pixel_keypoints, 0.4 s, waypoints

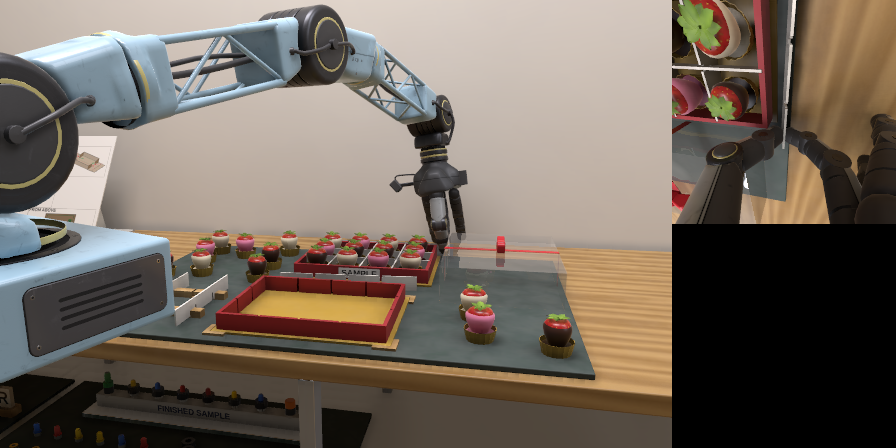R 236 41 1300, 12 99 3, 27 -6 96, 0, tips 0 -11 174, 30 115 165, 0 8 177, -30 115 165. Camera 353, -2 -98 -21

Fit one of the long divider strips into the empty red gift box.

R599416486t500514493i500488508m500477488r500488508
